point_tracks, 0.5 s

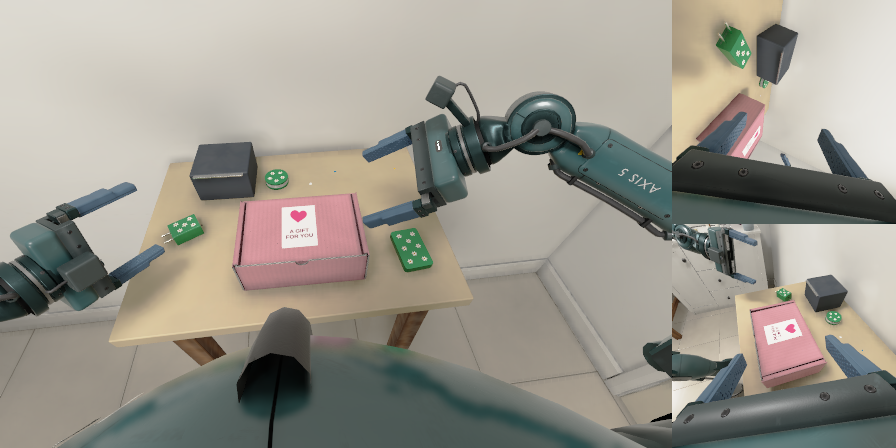R 54 -57 452, -81 27 52, 4 -86 51, 110. L -285 -1 450, 48 -52 71, -4 -82 -57, 99. Base. Head -8 50. Camera 497, 0 -64 -77
0: (455.0, 152.3, 0.390)
1: (372.6, 222.5, 0.419)
2: (370.9, 151.1, 0.485)
10: (44.4, 274.7, 0.365)
11: (121.3, 185.8, 0.416)
12: (154.1, 253.6, 0.484)
base: (0.000, 0.000, 0.000)
head: (-0.140, 0.871)

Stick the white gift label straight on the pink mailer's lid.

0: (455.4, 151.8, 0.389)
1: (372.9, 222.2, 0.418)
2: (371.0, 150.8, 0.484)
10: (44.7, 274.9, 0.365)
11: (119.6, 182.4, 0.413)
12: (155.5, 256.0, 0.487)
